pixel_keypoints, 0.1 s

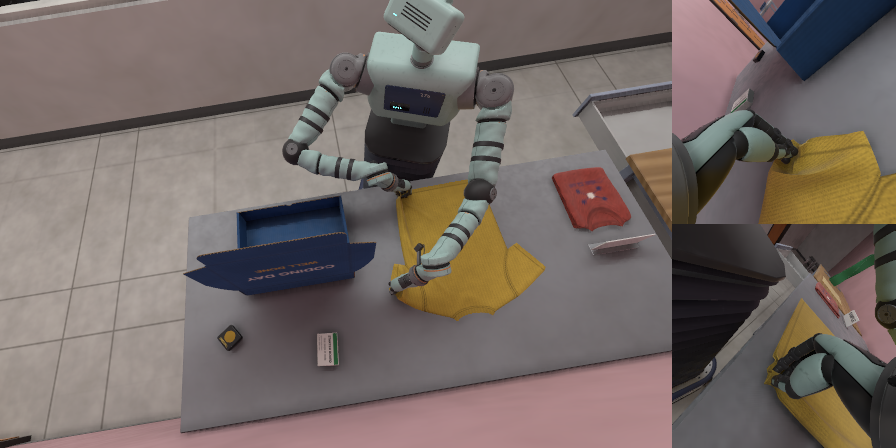R 242 -112 1206, 6 40 92, 100 -9 -3, 0, tips 13 35 103, 19 47 105, 3 48 105. L 202 212 1065, 6 40 92, 91 -40 11, 0, tips 11 -43 104, 18 -39 105, 3 -39 105. Base. Camera 1889, -6 -40 -92

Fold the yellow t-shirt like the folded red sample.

R568427494t503525487i498481491m501490496 L565578488564589490556594489t506472484i496519489m501510494 B500500500
